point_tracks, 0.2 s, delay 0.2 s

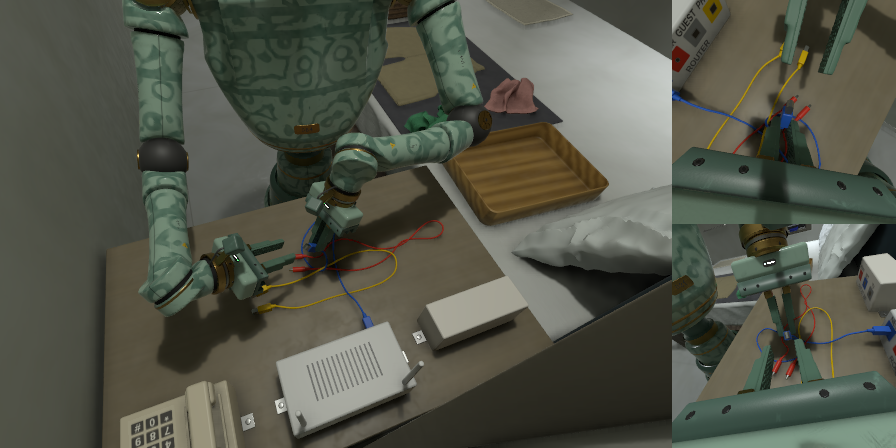R -103 54 667, 71 -19 68, 61 65 -45, 31. L -38 39 721, -35 74 58, -62 -65 45, 12. Base. Camera 702, 2 -58 -82
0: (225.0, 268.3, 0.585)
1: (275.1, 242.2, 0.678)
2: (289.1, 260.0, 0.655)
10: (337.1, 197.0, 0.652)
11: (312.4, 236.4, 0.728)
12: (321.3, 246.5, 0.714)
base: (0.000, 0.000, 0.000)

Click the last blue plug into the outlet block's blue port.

0: (235.7, 244.6, 0.559)
1: (278.3, 235.7, 0.670)
2: (292.6, 253.6, 0.647)
10: (337.1, 197.0, 0.652)
11: (314.0, 238.2, 0.726)
12: (319.6, 244.6, 0.717)
